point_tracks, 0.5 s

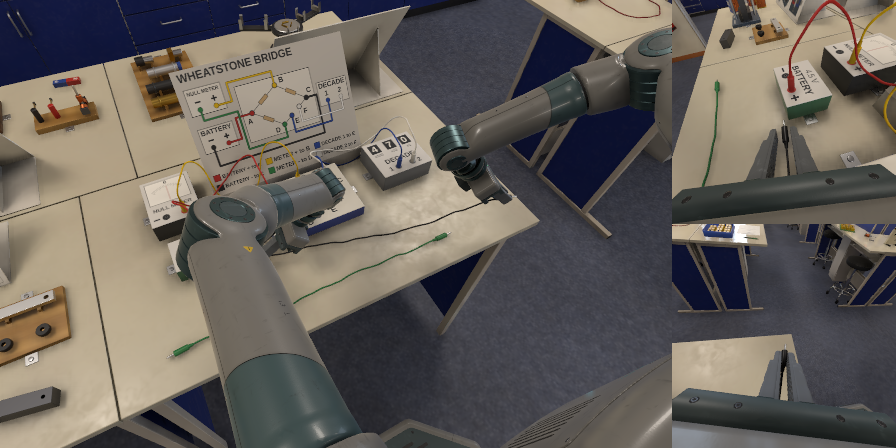R 397 -68 952, 67 30 67, 21 80 -57, 11. L -203 80 937, -69 59 42, -32 -77 55, 24. Base. Camera 828, 3 -59 -81
0: (480.8, 175.0, 0.871)
1: (499.6, 189.7, 0.960)
2: (505.3, 199.4, 0.943)
10: (280.7, 227.3, 0.886)
11: (246.4, 249.7, 0.949)
12: (250.1, 265.1, 0.925)
base: (0.000, 0.000, 0.000)

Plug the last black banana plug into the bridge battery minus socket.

0: (480.9, 175.0, 0.871)
1: (500.6, 191.3, 0.957)
2: (504.3, 197.7, 0.946)
10: (281.0, 227.3, 0.887)
11: (247.6, 253.8, 0.943)
12: (249.3, 260.8, 0.932)
